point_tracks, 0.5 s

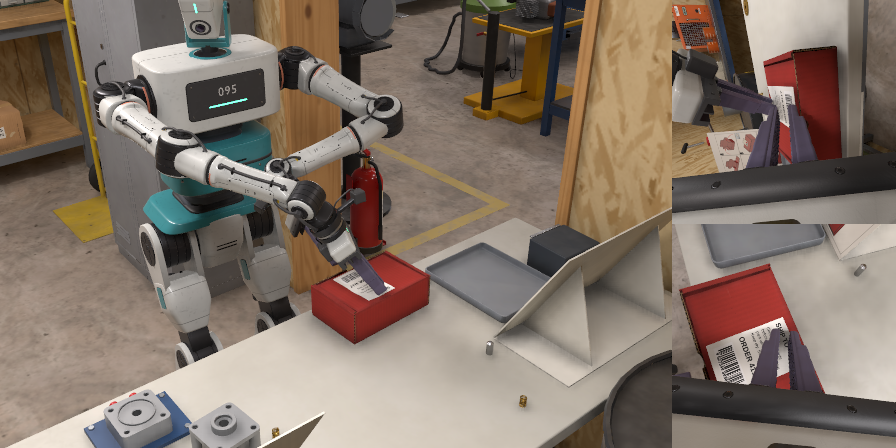R 88 128 1613, 56 67 48, 19 47 -86, 13. L 0 71 1686, 52 72 -45, -26 64 73, 13. Base. Camera 1812, -2 -87 -49
0: (345.2, 246.3, 1.555)
1: (375.1, 279.8, 1.628)
2: (378.7, 288.3, 1.599)
10: (307.4, 215.9, 1.740)
11: (333.1, 259.9, 1.698)
12: (337.0, 250.7, 1.674)
base: (0.000, 0.000, 0.000)

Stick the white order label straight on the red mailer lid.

0: (345.5, 248.5, 1.558)
1: (375.0, 281.9, 1.630)
2: (378.6, 290.4, 1.602)
10: (322.8, 227.1, 1.697)
11: (353.4, 270.5, 1.660)
12: (356.2, 265.3, 1.645)
